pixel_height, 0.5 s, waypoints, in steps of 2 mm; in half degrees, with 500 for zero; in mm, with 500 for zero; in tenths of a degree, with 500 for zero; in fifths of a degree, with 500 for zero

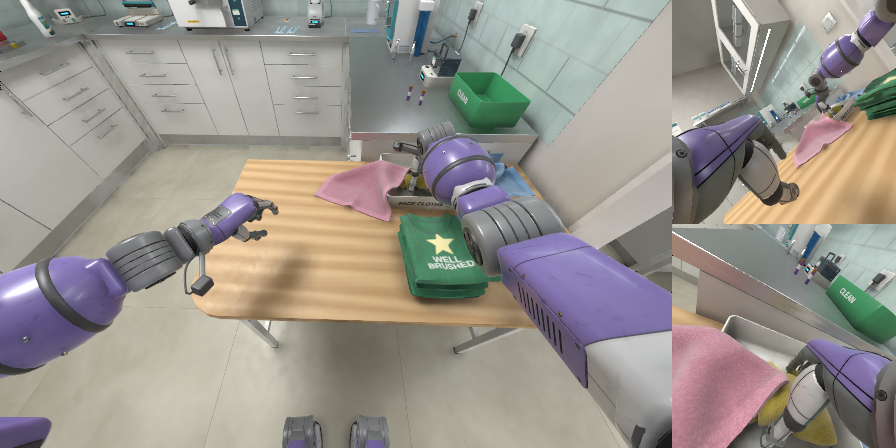R 256 479 569, 0 100 0, 40 0 92, 61, tips 15 -5 124, 14 99 125, 6 43 74, -10 40 66. L -153 392 316, 33 82 47, -47 57 -67, 24, tips 15 -19 124, 15 -74 126, 6 -44 74, -10 -40 66. Base. Head 0 52. Camera 1309, 0 78 62, 100 0 0

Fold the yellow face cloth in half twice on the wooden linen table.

R413179411500500500495t501505501i501496501m500501500r500500500 L267221458500500500499t501499500i500501500m500500500r500500500 B500500500
